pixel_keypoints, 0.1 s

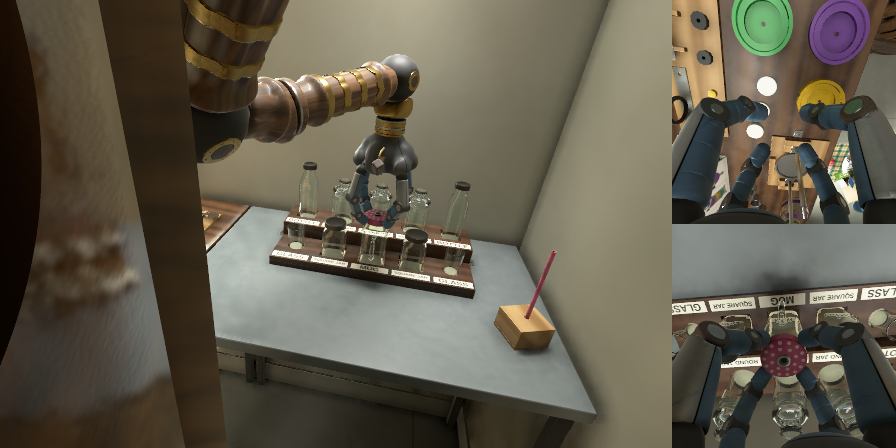R 93 -22 818, -7 88 47, -50 -44 75, 54, tips 0 -37 178, 37 0 179, 0 37 179, -37 1 179. L -519 -77 762, -7 88 46, 65 40 -65, 59, tips 0 39 179, 40 0 179, 0 -39 179, -39 0 179. Base. Camera 493, 7 -88 -47

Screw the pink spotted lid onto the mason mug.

R548409501548495508533478494t500502500i497500499m500495499r504501499 L235356500t500500500i500500500m500500500r500500500 B500500500
